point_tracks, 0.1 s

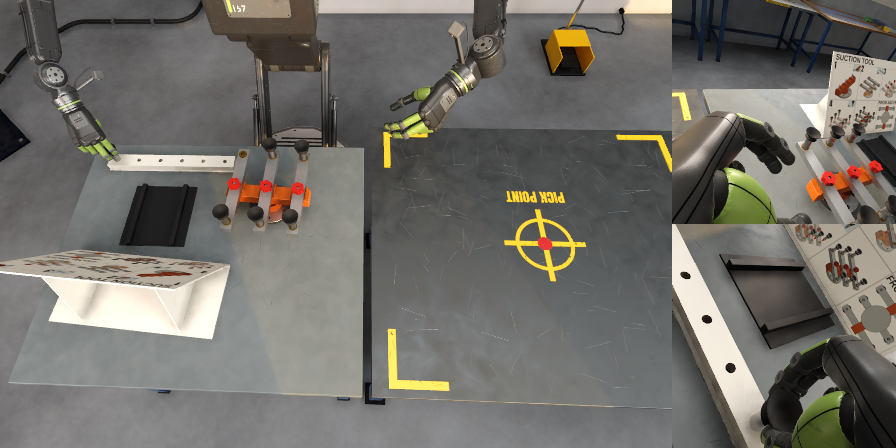R -654 -214 1134, 3 46 89, 52 75 -40, 21, tips 16 27 124, 24 63 125, 6 63 125, -10 40 61, -21 39 55. L 127 -236 869, -79 12 60, 21 -87 44, 44, tips 15 -17 124, 24 -76 125, 7 -76 125, -10 -40 66, -21 -39 60. Base. Camera 965, -3 -45 -89
0: (84.3, 120.5, 1.027)
1: (106.9, 144.3, 1.142)
2: (111.1, 153.9, 1.126)
3: (0.016, 0.027, 0.124)
4: (0.024, 0.063, 0.125)
5: (0.006, 0.063, 0.125)
6: (-0.010, 0.040, 0.061)
7: (-0.021, 0.039, 0.055)
10: (444.3, 99.6, 0.796)
11: (394.5, 105.5, 0.883)
12: (390.4, 127.5, 0.854)
13: (0.015, -0.017, 0.124)
14: (0.024, -0.076, 0.125)
15: (0.007, -0.076, 0.125)
16: (-0.010, -0.040, 0.066)
17: (-0.021, -0.039, 0.060)
base: (0.000, 0.000, 0.000)

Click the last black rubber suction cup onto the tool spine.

0: (84.2, 120.3, 1.027)
1: (107.7, 145.7, 1.139)
2: (110.3, 151.9, 1.129)
3: (0.017, 0.044, 0.119)
4: (0.023, 0.054, 0.123)
5: (0.005, 0.052, 0.121)
6: (-0.010, 0.040, 0.058)
7: (-0.020, 0.040, 0.054)
10: (444.4, 99.5, 0.796)
11: (394.6, 105.4, 0.883)
12: (390.5, 127.3, 0.855)
13: (0.015, -0.018, 0.124)
15: (0.007, -0.077, 0.125)
